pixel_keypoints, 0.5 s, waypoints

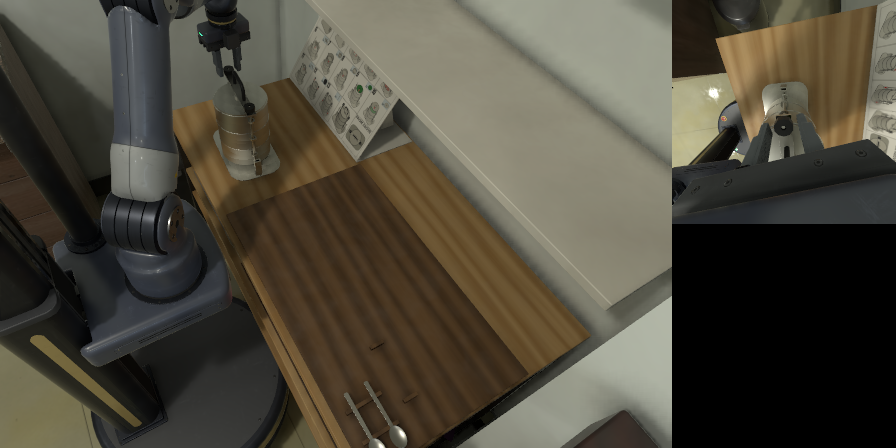R -267 -388 1128, -8 59 80, 80 -45 41, 38. Base. Camera 907, 7 -59 -80

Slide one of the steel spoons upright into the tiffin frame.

R386175463380253466402242467 B500500500
